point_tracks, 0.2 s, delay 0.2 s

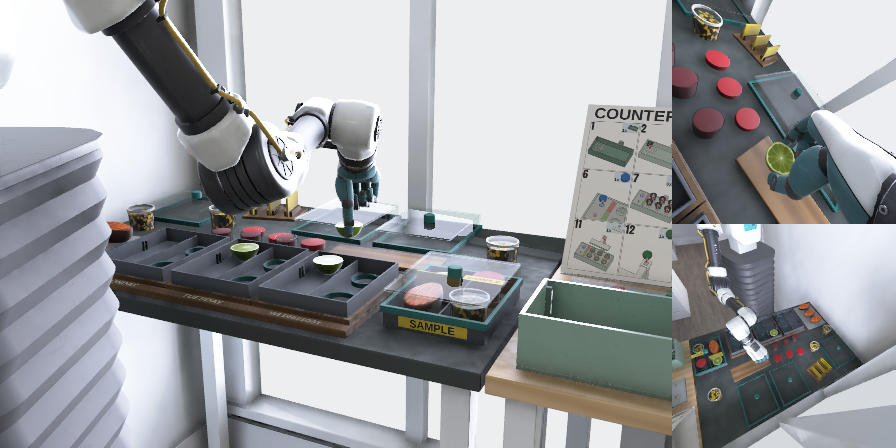R 23 0 1322, 1 96 29, 3 -29 96, 25, tips 15 19 124, 15 73 125, 6 44 69, -10 41 61, -21 40 56. Base. Camera 439, -2 -96 -28
0: (347.5, 157.2, 1.288)
1: (348.0, 226.7, 1.301)
2: (348.2, 219.5, 1.344)
3: (0.015, 0.019, 0.124)
4: (0.015, 0.073, 0.125)
5: (0.006, 0.044, 0.069)
6: (-0.010, 0.041, 0.061)
7: (-0.021, 0.040, 0.056)
base: (0.000, 0.000, 0.000)

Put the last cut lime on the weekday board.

0: (333.2, 154.6, 1.208)
1: (331.8, 228.4, 1.224)
2: (336.8, 221.2, 1.263)
3: (0.015, 0.021, 0.124)
4: (0.015, 0.070, 0.125)
5: (0.006, 0.043, 0.071)
6: (-0.010, 0.041, 0.063)
7: (-0.021, 0.040, 0.057)
